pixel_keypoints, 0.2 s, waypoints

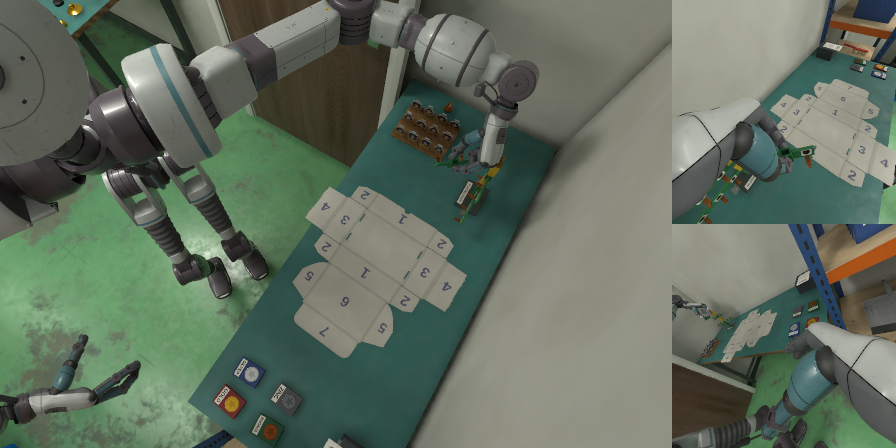R -566 325 957, 31 -64 70, 86 50 7, 119, tips 21 -14 152, 30 130 154, 6 130 155. L 333 -172 1066, -49 21 85, -28 -96 7, 1, tips 21 -43 153, 25 -74 155, 9 -55 79. Base. Camera 1183, 0 -34 -94

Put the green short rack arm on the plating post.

R234763498247674499297713498t500500500i500500500m500500500 L668357460630390461633397461t502483495i502516494m500499500 B500500500
